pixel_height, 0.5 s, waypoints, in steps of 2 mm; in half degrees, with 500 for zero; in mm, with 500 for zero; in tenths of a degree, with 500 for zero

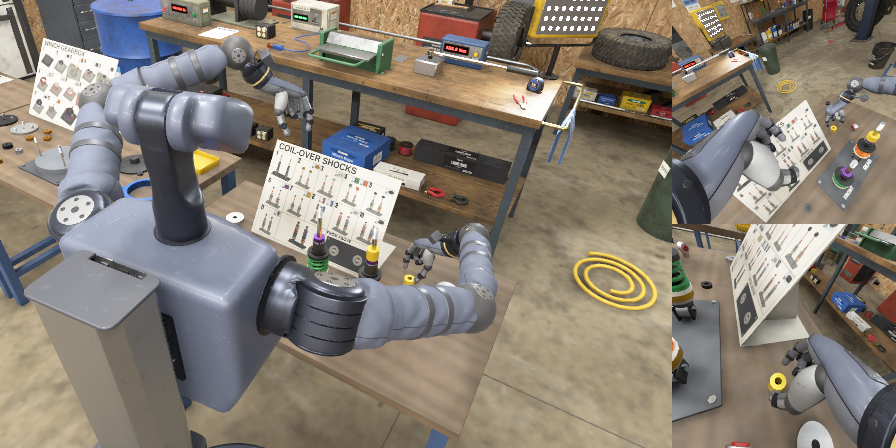R 259 872 968, -34 93 -14, -38 0 92, 28, tips 15 17 124, 15 76 125, 6 43 74, -10 41 66, -21 39 59. L -66 505 1065, 24 92 -32, -80 1 -60, 28, tips 15 -17 124, 15 -77 125, 6 -43 74, -10 -40 66, -21 -39 59. Base. Camera 1687, 3 60 80, 100 -5 0

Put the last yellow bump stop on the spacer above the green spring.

R409279391499500500493t500503500i500496500m500500500r500500500l500500500 L297128591500500500501t500500500i500500500m500499499r500500500l500500500 B500500500
